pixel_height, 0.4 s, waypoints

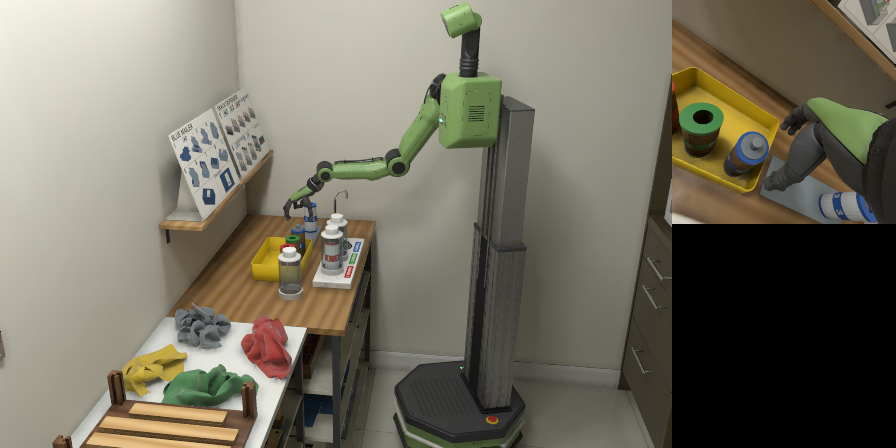R -154 975 2552, 0 100 0, -98 0 19, 78, tips 15 -1 125, 24 92 126, 6 91 126, -10 42 60. Base. Camera 1141, 0 37 93, 100 1 0

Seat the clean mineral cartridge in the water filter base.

R306200178499554500501t500502500i499501500m500502500r500499506 B500500500
